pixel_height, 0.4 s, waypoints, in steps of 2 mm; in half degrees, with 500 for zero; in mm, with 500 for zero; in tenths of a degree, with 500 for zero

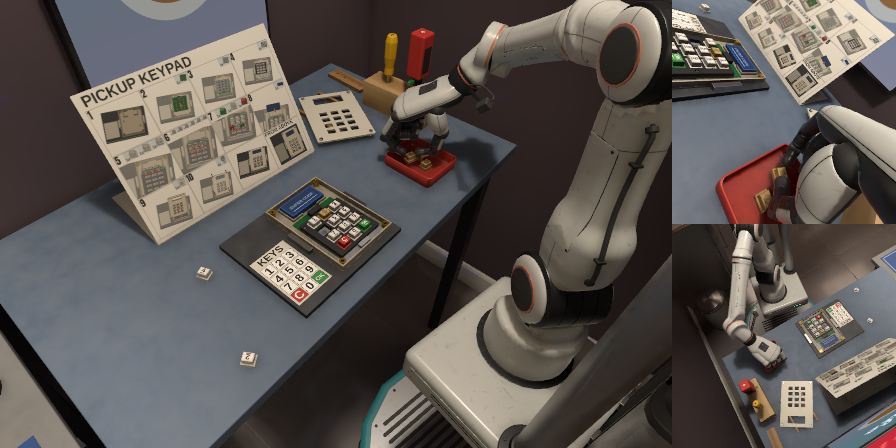R 177 655 838, 0 100 0, -98 0 22, 5, tips 24 47 154, 25 86 158, 9 62 95, -14 59 85, -31 57 77. Base. Camera 1542, 1 73 69, 100 -1 0

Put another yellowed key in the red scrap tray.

R409157441500500500503t500498500i500502500m500500501r500500500l500501500 B500500500
